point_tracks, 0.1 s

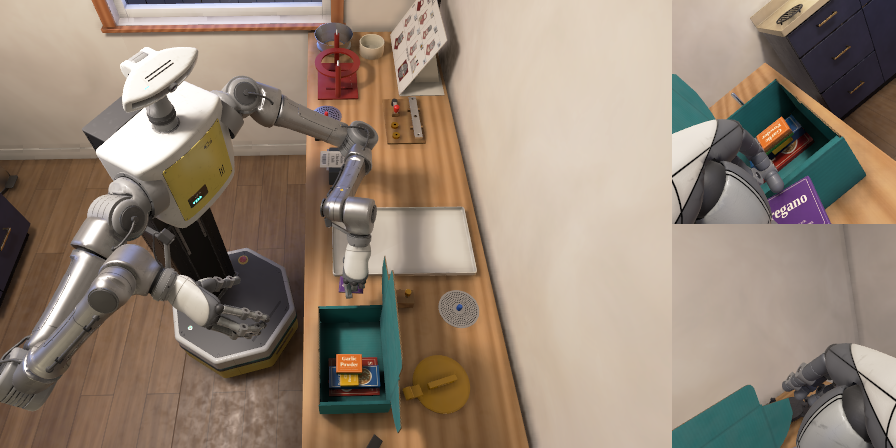R -177 151 935, 71 6 70, 52 62 -58, 104, tips 9 -10 133, 25 112 135, 7 113 135, -11 113 131. L 40 173 1322, -1 56 83, 6 -83 56, 27, tips 15 -20 122, 17 -77 124, 7 -48 68, -11 -46 61. Base. Camera 2194, 0 -55 -83
0: (191.8, 301.4, 0.850)
1: (234.8, 276.6, 0.971)
2: (260.2, 320.8, 0.899)
3: (0.009, -0.010, 0.133)
4: (0.025, 0.112, 0.135)
5: (0.007, 0.113, 0.135)
6: (-0.011, 0.113, 0.131)
10: (350.7, 263.1, 1.223)
11: (349.6, 276.4, 1.335)
12: (348.9, 291.1, 1.309)
13: (0.015, -0.020, 0.122)
14: (0.017, -0.077, 0.124)
15: (0.007, -0.048, 0.068)
16: (-0.011, -0.046, 0.061)
base: (0.000, 0.000, 0.000)

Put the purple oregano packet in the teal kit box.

0: (191.8, 301.3, 0.850)
1: (234.8, 276.6, 0.971)
2: (260.3, 320.7, 0.899)
10: (350.5, 280.7, 1.191)
11: (348.7, 295.5, 1.299)
12: (348.5, 306.0, 1.281)
13: (0.015, -0.029, 0.121)
14: (0.018, -0.068, 0.121)
